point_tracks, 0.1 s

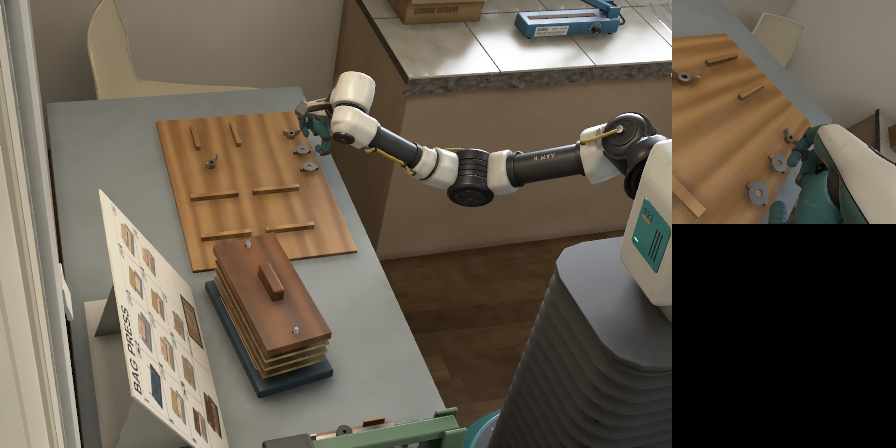R -50 -169 1934, -11 74 67, -49 -63 61, 25, tips 16 19 107, 16 75 108, 6 44 74, -10 40 66, -22 39 59. Base. Camera 1251, 12 -74 -67
0: (316.9, 97.1, 1.854)
1: (316.4, 149.9, 1.920)
2: (306.5, 137.8, 1.948)
3: (0.016, 0.019, 0.107)
4: (0.016, 0.075, 0.108)
5: (0.006, 0.044, 0.074)
6: (-0.010, 0.040, 0.066)
7: (-0.022, 0.039, 0.059)
base: (0.000, 0.000, 0.000)

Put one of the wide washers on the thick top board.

0: (316.8, 97.8, 1.859)
1: (316.3, 150.5, 1.925)
2: (306.5, 138.4, 1.953)
6: (-0.010, 0.041, 0.066)
